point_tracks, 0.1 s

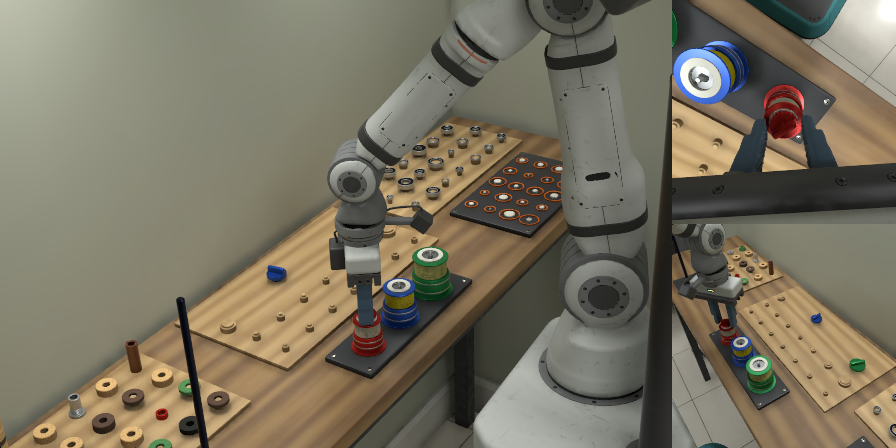R 42 121 1616, 6 86 50, 3 50 -86, 33. Camera 994, -7 -86 -50
0: (359.9, 235.8, 1.555)
1: (363.3, 296.6, 1.639)
2: (365.1, 317.6, 1.593)

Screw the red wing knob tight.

0: (360.3, 235.8, 1.555)
1: (361.6, 295.3, 1.642)
2: (367.6, 319.1, 1.589)
